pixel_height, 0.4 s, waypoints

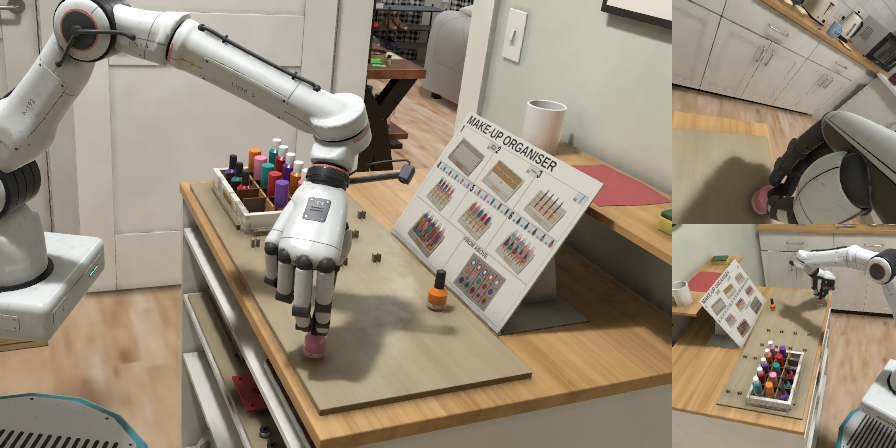R 22 588 991, 0 100 0, -24 0 -97, 9, tips 21 50 177, 34 81 178, 9 79 179, -14 57 93, -30 56 84. Camera 668, 3 40 92, 100 -8 0

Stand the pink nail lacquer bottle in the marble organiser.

R317311087500500500491t501510497i499496499m500495498r500500496l501500496
